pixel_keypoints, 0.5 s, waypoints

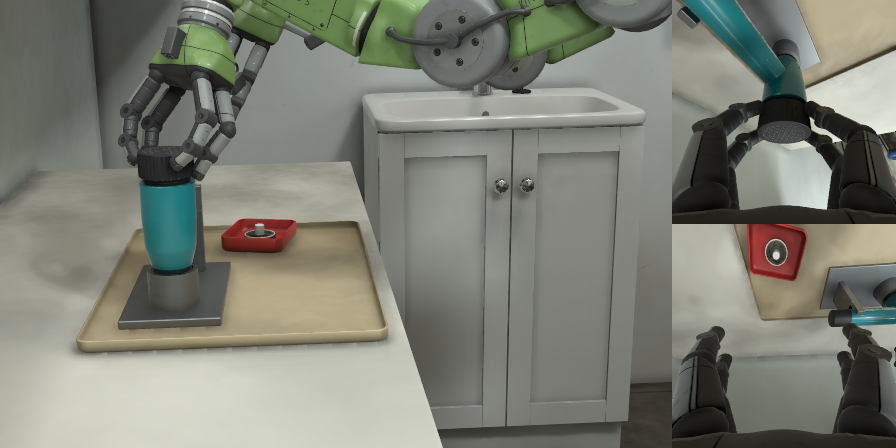R -148 -162 1312, -42 88 23, 2 26 -97, 126, tips 18 -75 147, 18 74 146, -18 74 147, -18 -74 146. L -182 -68 1081, -23 96 -18, 85 11 -51, 42, tips 19 29 145, 18 -29 145, -18 -29 146, -18 30 146. Base. Camera 384, -2 -97 -26

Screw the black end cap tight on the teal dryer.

R423188500392303500382327500t500501500i500500500m500500500r500501500 L382258461332413492333400504t499474491i500537485m500537484r500462484 B500500500
